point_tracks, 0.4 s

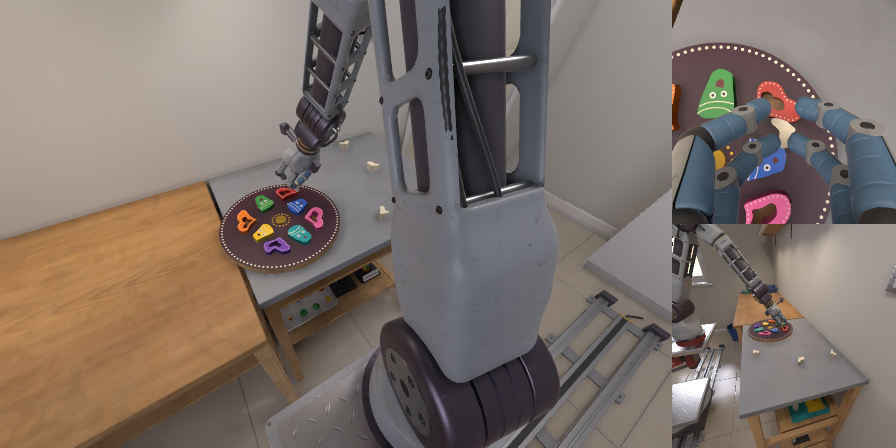R -123 -133 720, -37 35 86, 67 -54 51, 19, tips 18 -18 146, 18 17 147, -18 10 147, -18 -11 147. Camera 517, 0 -70 -72
0: (303.2, 152.1, 0.617)
1: (287.1, 180.0, 0.710)
2: (297.4, 173.8, 0.730)
3: (0.018, -0.018, 0.146)
4: (0.018, 0.017, 0.147)
5: (-0.018, 0.010, 0.147)
6: (-0.018, -0.011, 0.147)

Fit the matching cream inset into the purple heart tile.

0: (296.6, 172.0, 0.558)
1: (277.2, 203.7, 0.640)
2: (286.1, 194.7, 0.665)
4: (0.018, 0.018, 0.147)
5: (-0.018, 0.000, 0.143)
6: (-0.018, -0.002, 0.144)
